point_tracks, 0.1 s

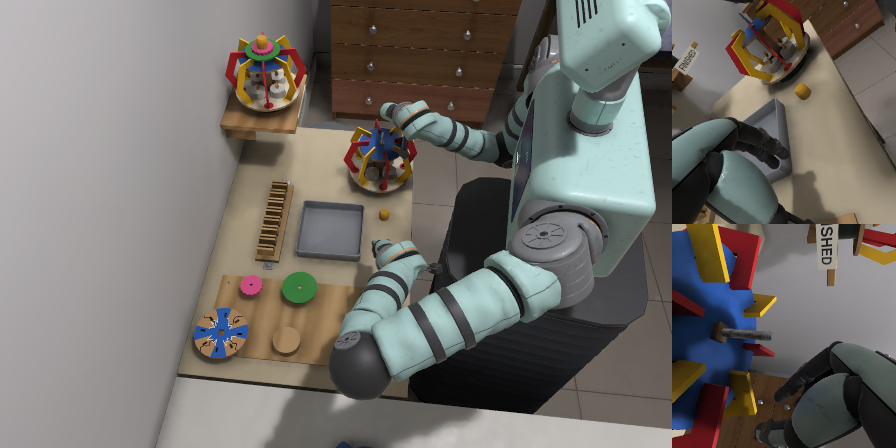R 160 -273 1326, 37 -2 93, -78 -54 30, 13, tips 13 22 106, 12 58 106, 5 37 65. L 111 99 1149, 1 58 81, 27 78 -56, 65, tips 13 0 105, 18 -78 106, 4 -78 105. Base. Camera 1082, 0 -58 -81
0: (383.6, 109.1, 1.214)
1: (401.7, 120.9, 1.321)
2: (391.4, 114.9, 1.331)
3: (0.013, 0.022, 0.106)
4: (0.012, 0.058, 0.106)
5: (0.005, 0.037, 0.065)
10: (388.4, 236.9, 1.052)
11: (390.4, 282.7, 1.125)
12: (378.3, 251.3, 1.173)
13: (0.013, 0.000, 0.105)
14: (0.018, -0.078, 0.106)
15: (0.004, -0.078, 0.105)
base: (0.000, 0.000, 0.000)

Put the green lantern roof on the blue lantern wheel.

0: (383.7, 109.1, 1.214)
1: (412.6, 127.3, 1.311)
2: (380.9, 108.7, 1.341)
3: (0.012, -0.023, 0.096)
4: (0.013, 0.103, 0.095)
5: (0.003, 0.090, 0.096)
10: (388.3, 237.0, 1.051)
11: (390.4, 282.7, 1.125)
12: (378.3, 251.4, 1.173)
